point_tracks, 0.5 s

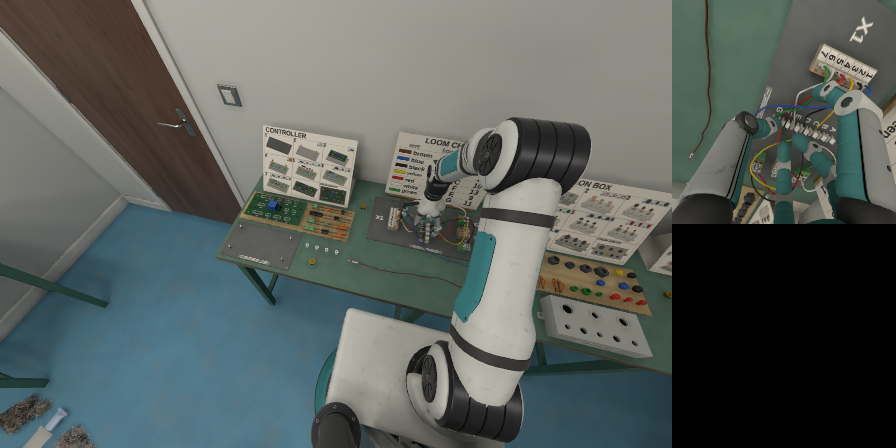R 332 -11 937, 5 57 82, 73 -58 36, 20, tips 0 -18 147, 61 -20 149, 11 14 146, -10 15 147, -62 -20 149. Base. Camera 1760, 0 -55 -83
0: (429.6, 199.8, 0.839)
1: (418.2, 223.2, 0.930)
2: (424.4, 217.2, 0.944)
3: (0.000, -0.018, 0.147)
4: (0.061, -0.020, 0.149)
5: (0.011, 0.014, 0.146)
6: (-0.010, 0.015, 0.147)
7: (-0.062, -0.020, 0.149)
base: (0.000, 0.000, 0.000)

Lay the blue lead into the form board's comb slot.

0: (430.1, 202.7, 0.841)
1: (417.5, 225.8, 0.932)
2: (427.8, 224.7, 0.932)
3: (0.000, -0.018, 0.146)
4: (0.055, -0.018, 0.147)
5: (0.010, 0.014, 0.146)
7: (-0.056, -0.018, 0.148)
